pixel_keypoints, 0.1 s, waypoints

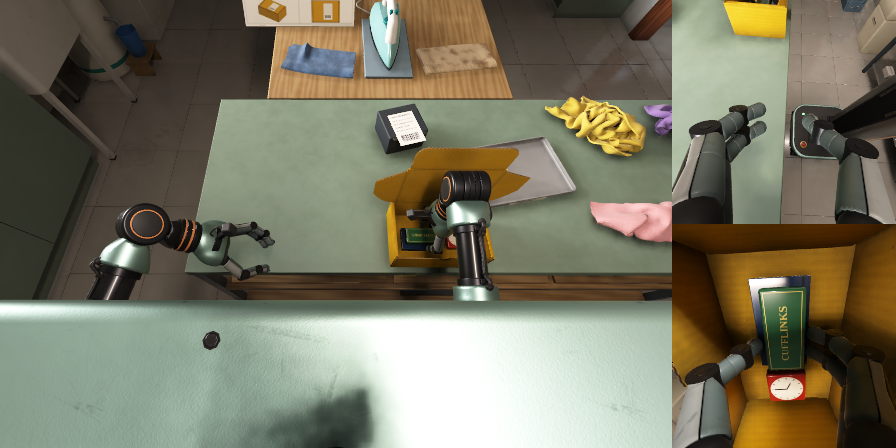R 241 30 770, 0 41 91, 0 -91 41, 48, tips 0 -33 145, 12 33 146, -12 33 146. L -158 67 651, 71 28 65, 2 91 -41, 40, tips 0 29 146, 12 -28 147, -12 -28 147. Base. Head 0 66. Camera 1599, 0 -41 -91

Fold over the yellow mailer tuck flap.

R607486499593537497590496501t500498500i500501500m500501500 L374525500425566498429523502t500500499i500499500m500499499 B500500500 E501500
